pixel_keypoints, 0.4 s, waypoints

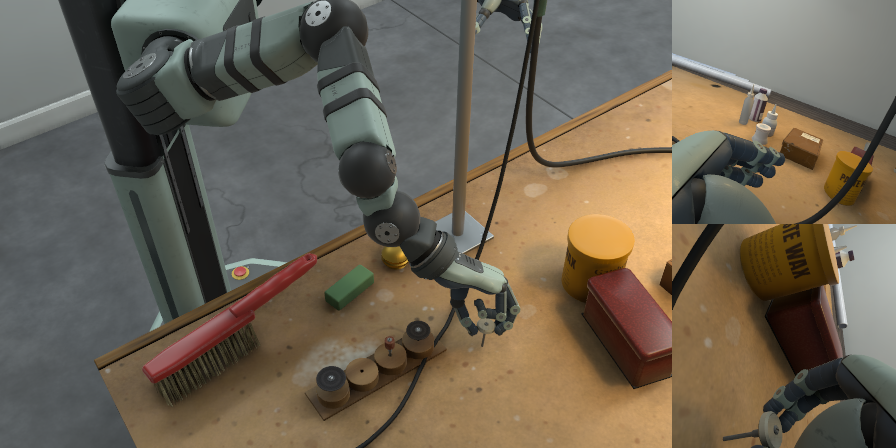R 197 134 1015, 19 91 36, 98 -16 -11, 20, tips 13 22 104, 20 56 106, 5 55 105, -8 34 53. L 265 -301 1243, -28 89 -36, -93 -16 33, 81, tips 13 10 103, 18 -89 104, 3 -89 105, -11 -90 102. Camera 863, -8 -71 -70

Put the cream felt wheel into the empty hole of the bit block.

R619494452621623459640620459t500503499i499497499m500498500r500501498 L677140500632217500694225500
